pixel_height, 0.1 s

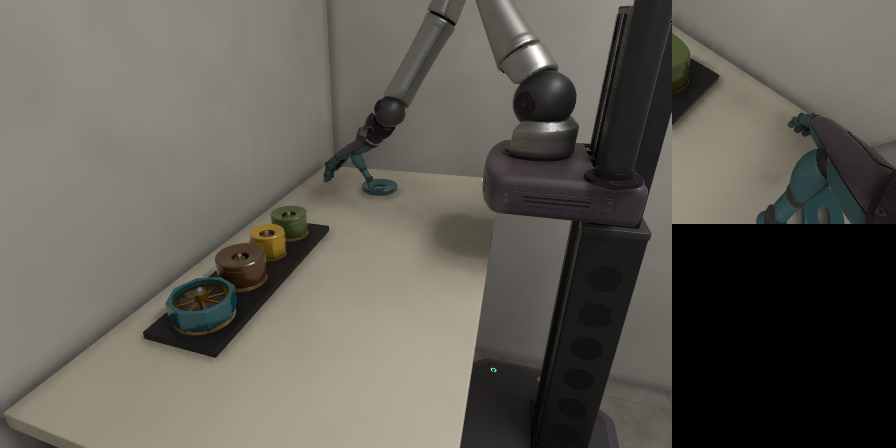R 16 418 1156, -2 100 1, -86 -3 51, 96, tips 15 -23 117, 21 117 117, 4 117 119, -12 118 115, -27 112 97. Base. Camera 490, -2 42 91, 100 5 0

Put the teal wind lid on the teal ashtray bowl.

R363180059500513501500t499500500i500500501m500500500r500500500l499503497 B500500500
